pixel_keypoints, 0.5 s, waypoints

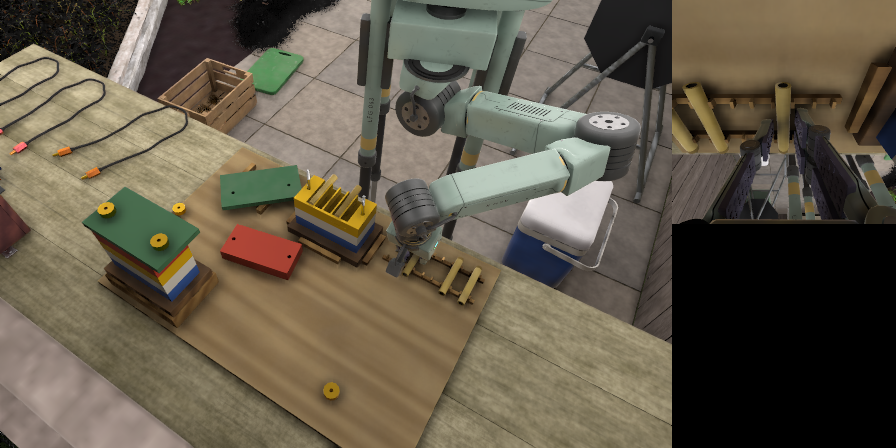R 161 60 940, 18 34 92, -84 -43 33, 23. Base. Camera 824, 0 -61 -80

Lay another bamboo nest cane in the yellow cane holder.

R577514500583546504574540496 B500500500
